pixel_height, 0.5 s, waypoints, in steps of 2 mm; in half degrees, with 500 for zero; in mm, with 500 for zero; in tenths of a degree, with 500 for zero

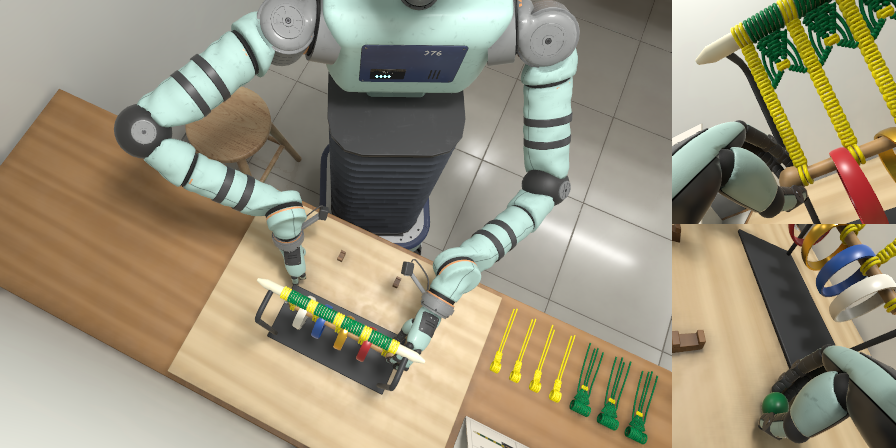R -85 1069 241, -1 98 17, 7 17 -98, 21, tips 13 21 105, 18 55 106, 3 55 106. L 108 958 40, -54 73 -42, 13 57 81, 17, tips 13 -24 104, 18 -54 105, 3 -54 105. Base. Camera 1895, 0 95 30, 100 0 0

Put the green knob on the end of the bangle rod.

R299263417501501500482t501509498i500494499m500498499 L392353469500500500486t503483494i499511496m500505498 B500500501
